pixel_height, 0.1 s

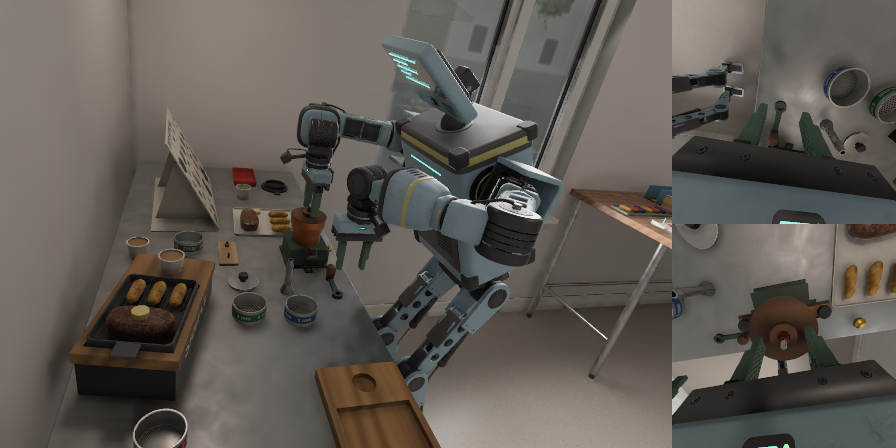R 7 476 1093, -1 100 1, -34 -1 94, 56. L 119 515 885, -1 100 -1, -96 -1 -27, 46. Base. Camera 637, 7 43 90, 99 -16 0

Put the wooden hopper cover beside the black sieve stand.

R309209154500500500500 L350263123500500500500 B500500500
